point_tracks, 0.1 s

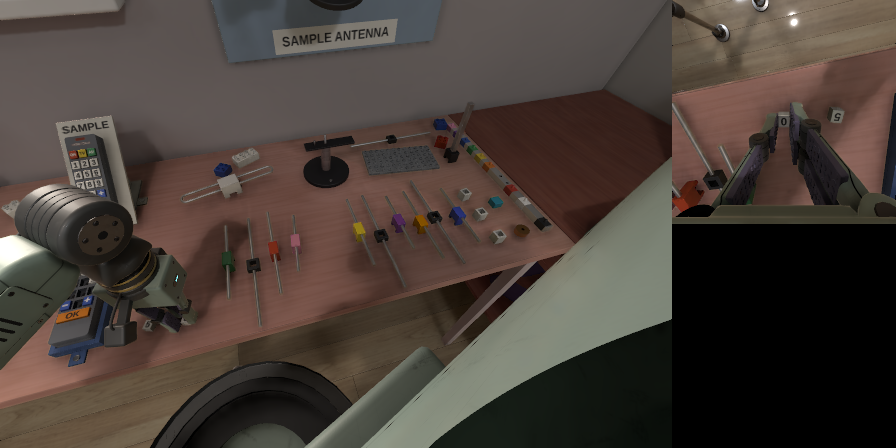R -259 154 477, 0 63 78, -100 5 -4, 13. Base. Camera 494, 0 -63 -78
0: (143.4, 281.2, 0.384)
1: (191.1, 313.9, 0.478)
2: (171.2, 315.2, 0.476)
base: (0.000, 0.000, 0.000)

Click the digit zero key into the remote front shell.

0: (137.8, 276.3, 0.373)
1: (186.0, 310.7, 0.467)
2: (169.1, 312.0, 0.466)
